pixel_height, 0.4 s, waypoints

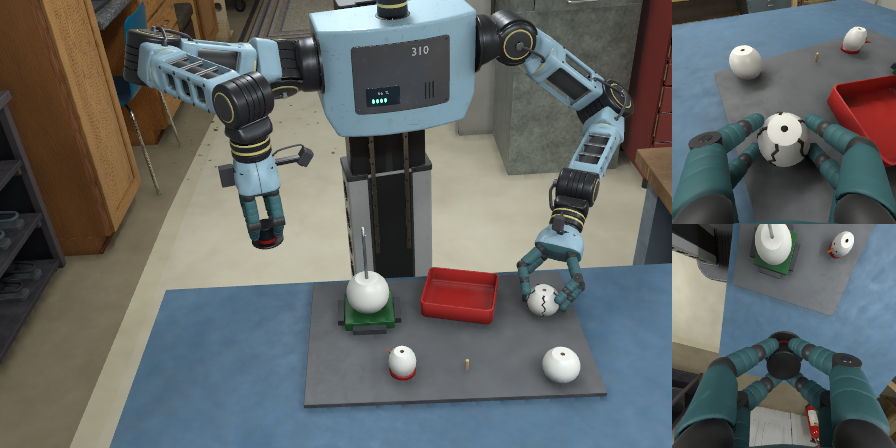R -166 605 918, 0 100 0, 28 0 -96, 9, tips 19 -13 130, 19 12 130, -19 7 129, -19 -7 129. L 304 822 965, -41 57 -71, -87 0 50, 41, tips 19 29 130, 19 -28 131, -19 -33 131, -19 33 131. Camera 863, -5 55 83, 100 8 0

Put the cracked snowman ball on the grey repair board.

R264228258500500500491t499515493i504475486m505485493r505514493 L543295041500500500522t500511501i500488500m500493500r500507500
